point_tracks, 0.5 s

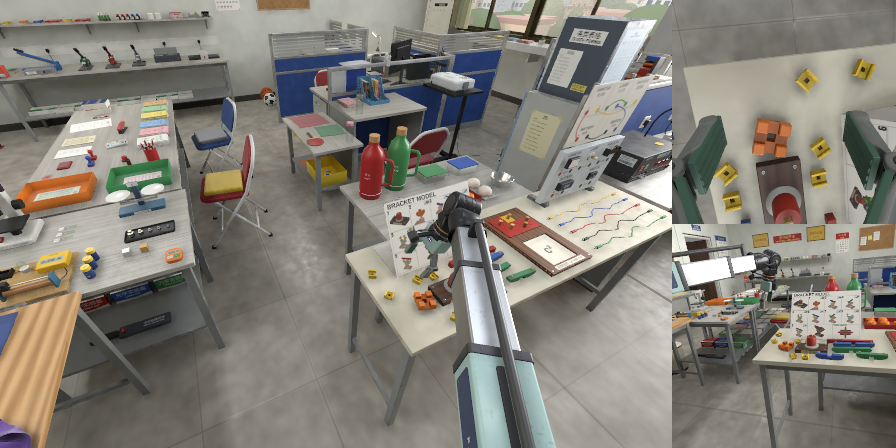R 243 119 908, -35 70 62, -34 -71 61, 82. Base. Camera 926, 0 -78 -63
0: (437.3, 235.4, 0.833)
1: (423.9, 275.9, 0.877)
2: (406.9, 249.3, 0.939)
base: (0.000, 0.000, 0.000)

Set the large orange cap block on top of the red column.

0: (435.9, 240.7, 0.899)
1: (434.9, 280.2, 0.934)
2: (405.4, 264.0, 0.969)
